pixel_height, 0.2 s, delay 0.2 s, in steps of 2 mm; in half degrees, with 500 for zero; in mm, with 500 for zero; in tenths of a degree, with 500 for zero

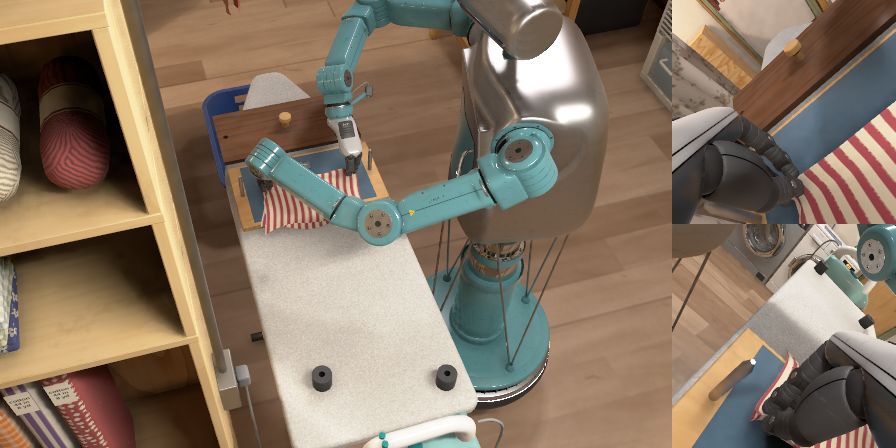R 28 1302 1258, 0 100 0, 23 0 -97, 0, tips 14 36 125, 22 48 125, 5 48 126. L -173 1303 1205, 1 100 0, 33 0 -94, 0, tips 18 -47 123, 21 -61 125, 4 -45 125. Base. Camera 2224, 0 77 64, 100 1 0

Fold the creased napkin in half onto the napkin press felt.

R344155458501500500500t502520493i498489496m500493496 L262171457500488501500t498488495i500507498m501504498 B500500500
